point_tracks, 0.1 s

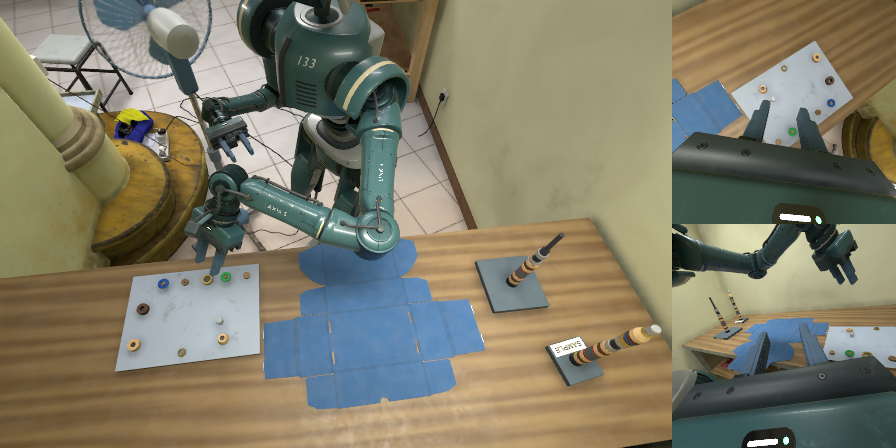R -260 -194 981, 54 71 -46, -84 44 -31, 42. L -284 88 788, -37 81 46, -78 -54 33, 39. Base. Camera 967, 1 -54 -84
0: (223.3, 127.2, 1.036)
1: (250.8, 148.4, 0.991)
2: (230.1, 157.0, 0.972)
10: (218.5, 218.5, 0.733)
11: (198.1, 255.1, 0.798)
12: (215.6, 270.4, 0.778)
base: (0.000, 0.000, 0.000)

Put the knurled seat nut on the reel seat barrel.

0: (223.2, 127.2, 1.036)
1: (250.7, 148.4, 0.991)
2: (230.0, 157.0, 0.972)
10: (208.3, 225.7, 0.770)
11: (195.1, 258.0, 0.847)
12: (212.2, 271.9, 0.829)
